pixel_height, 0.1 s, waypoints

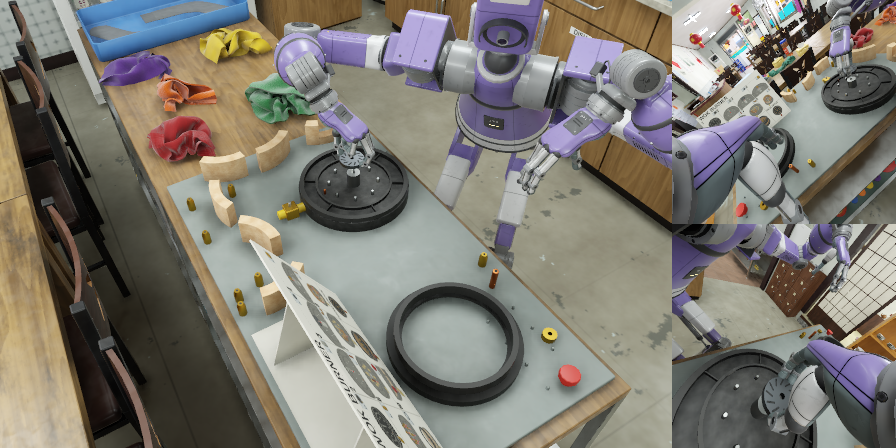R 1 837 1008, -1 100 0, 84 1 -55, 49, tips 15 15 124, 24 78 126, 6 79 125, -10 43 55. L 376 720 798, 0 100 0, 94 0 34, 96, tips 15 12 123, 21 -106 124, 4 -106 125, -13 -107 122. Base. Camera 967, -3 73 69, 100 4 0

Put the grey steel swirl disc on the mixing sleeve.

R352158120500500499485t501514498i498490499m500496499r500499501 L549171248500498500500 B500500500
